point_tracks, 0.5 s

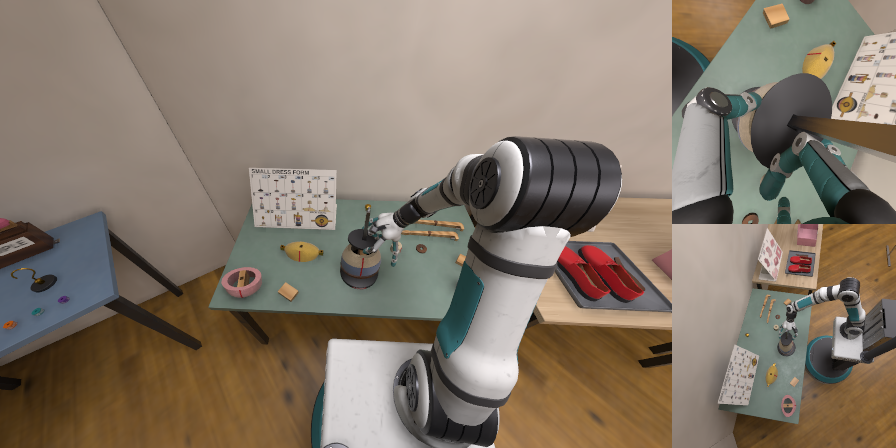R 125 61 826, -53 48 70, 34 -63 70, 134, tips 0 -54 146, -20 7 93, 31 44 155, -69 95 129, -112 -36 129. Base. Camera 897, 0 -66 -76
0: (391.9, 223.8, 0.742)
1: (363.6, 254.7, 0.772)
2: (373.6, 226.1, 0.879)
3: (0.000, -0.054, 0.146)
4: (-0.020, 0.007, 0.093)
5: (0.031, 0.044, 0.155)
6: (-0.069, 0.095, 0.129)
7: (-0.112, -0.036, 0.129)
base: (0.000, 0.000, 0.000)

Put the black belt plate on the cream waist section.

0: (389.1, 233.4, 0.780)
1: (362.8, 261.0, 0.816)
2: (371.7, 235.3, 0.913)
3: (0.000, -0.047, 0.145)
5: (0.027, 0.034, 0.155)
6: (-0.069, 0.095, 0.130)
7: (-0.112, -0.036, 0.130)
